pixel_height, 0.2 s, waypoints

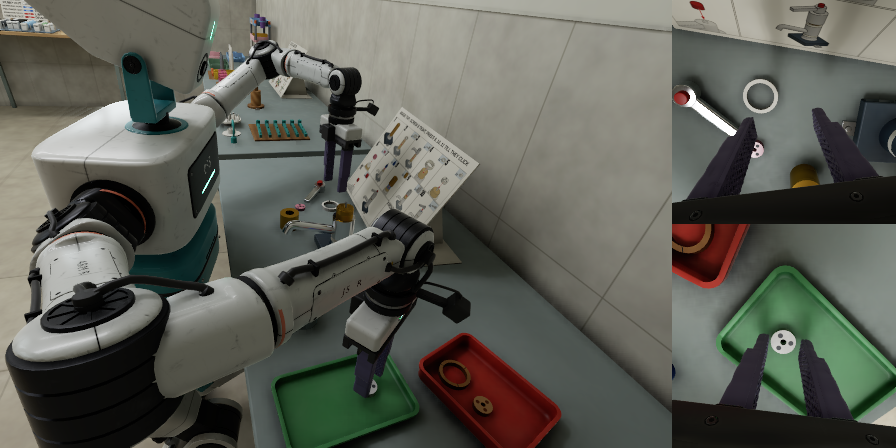R 98 494 348, 0 100 1, -56 1 -83, 34. L 37 428 894, 0 100 -1, 51 0 -86, 62. Base. Camera 530, 5 53 85, 100 -9 0

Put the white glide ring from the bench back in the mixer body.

R368376036500500500500 L332189063500490500500 B500500500
